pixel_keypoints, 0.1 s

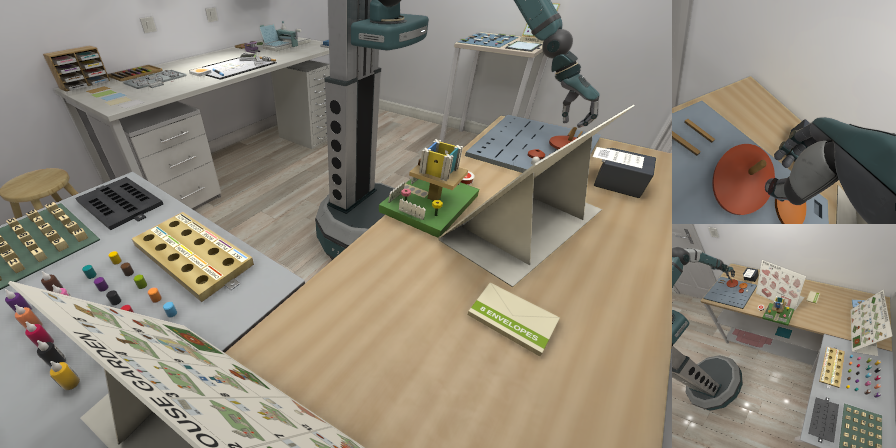R 743 -322 1107, 3 78 62, 73 41 -55, 27, tips 15 26 124, 24 68 125, 6 67 125. Base. Camera 1357, -2 -79 -62

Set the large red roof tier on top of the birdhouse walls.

R754292513728346513747353510t500500500i500500500m500501500 B500500500
